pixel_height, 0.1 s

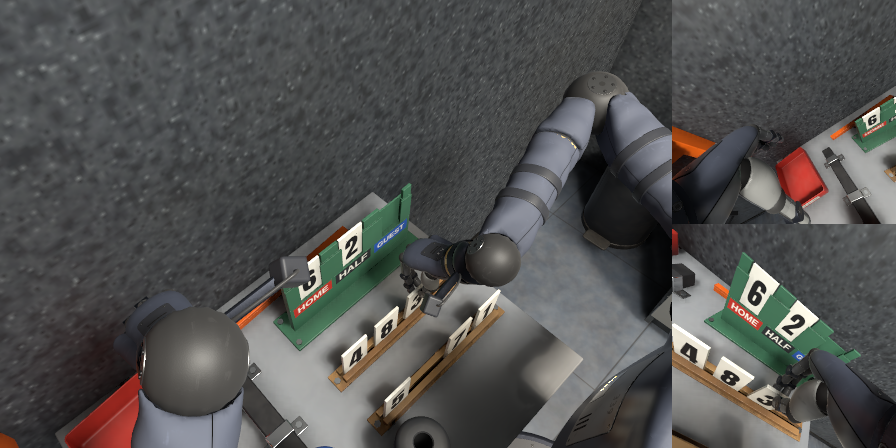R 105 821 449, 0 100 0, -67 0 74, 2, tips 15 36 125, 24 53 126, 6 53 126, -9 40 66, -21 39 60. L -175 538 219, 0 100 0, 70 0 -71, 96, tips 15 12 123, 21 -106 124, 4 -106 125, -13 -107 122, -28 -104 102. Camera 927, -4 81 58, 100 5 0

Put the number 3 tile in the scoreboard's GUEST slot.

R416269148501500499498t501517493i498493497m499493496r500500497l500500497 L196352389500500500500
